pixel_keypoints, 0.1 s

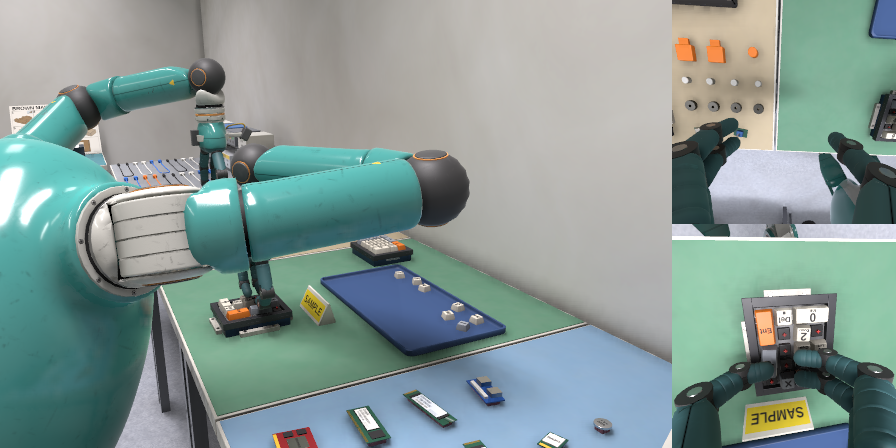R -133 129 982, -3 93 38, -40 -36 84, 19, tips 0 -19 130, 12 17 131, -12 17 131. L -248 -65 1213, 3 96 26, 40 23 -89, 97, tips 0 58 145, 12 -57 146, -12 -57 147. Base. Camera 417, -3 -97 -26

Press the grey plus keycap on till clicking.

R419525506424631505418612509t500500500i500500500m500500500 L376366500387460498375445502t500501501i500500500m500499500 B500500500
